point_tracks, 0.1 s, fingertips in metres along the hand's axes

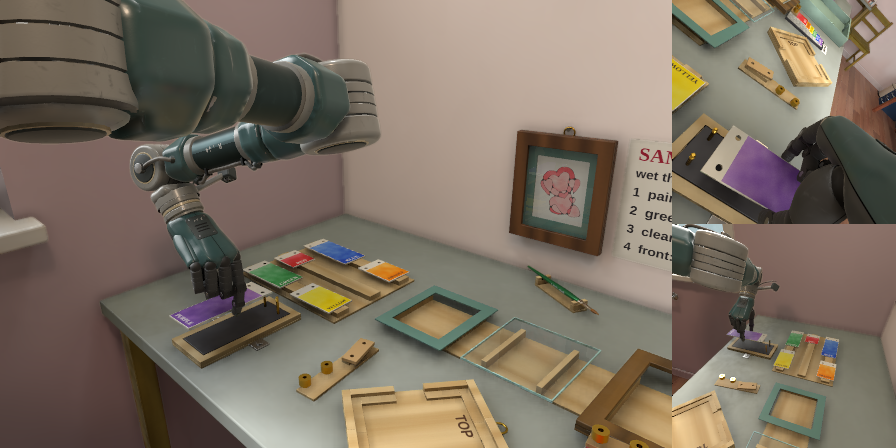R -173 116 800, 3 94 35, 71 23 -67, 35, tips 15 12 125, 15 81 125, 6 44 72, -10 40 64, -21 39 58. Base. Camera 449, -4 -94 -35
0: (213.4, 225.6, 0.759)
1: (212.0, 293.3, 0.819)
2: (232.4, 305.0, 0.782)
3 thumb: (0.015, 0.012, 0.125)
4 index: (0.015, 0.081, 0.125)
5 middle: (0.006, 0.044, 0.072)
6 ring: (-0.010, 0.040, 0.064)
7 little: (-0.021, 0.039, 0.058)
base: (0.000, 0.000, 0.000)

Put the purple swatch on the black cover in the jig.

0: (213.5, 228.1, 0.760)
1: (212.3, 295.4, 0.820)
2: (230.5, 307.5, 0.782)
3 thumb: (0.015, 0.013, 0.125)
4 index: (0.015, 0.079, 0.125)
